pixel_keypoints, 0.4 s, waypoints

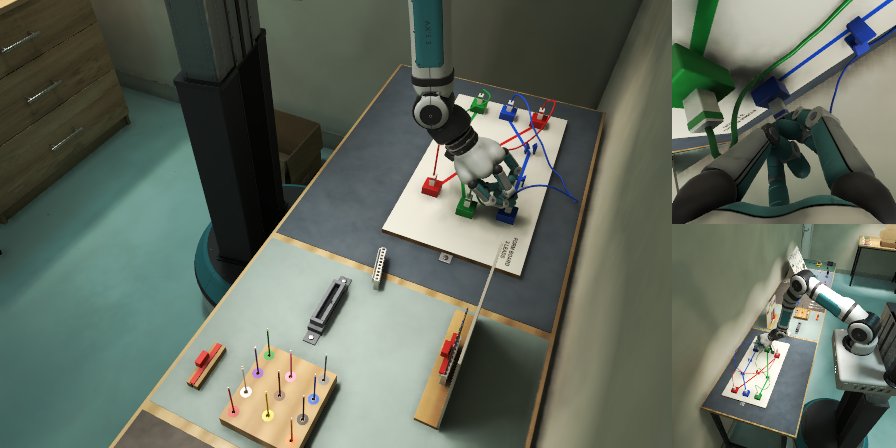R 348 -50 1051, 67 67 32, 63 -28 -73, 19, tips 0 29 98, 8 4 143, 6 -10 116, -5 -11 115, -8 4 143. Base. Camera 1582, -1 -68 -73

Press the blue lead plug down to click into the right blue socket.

R639395495663464498683454494t500500502i480496489m485498485r514497485l518495490 B500500500
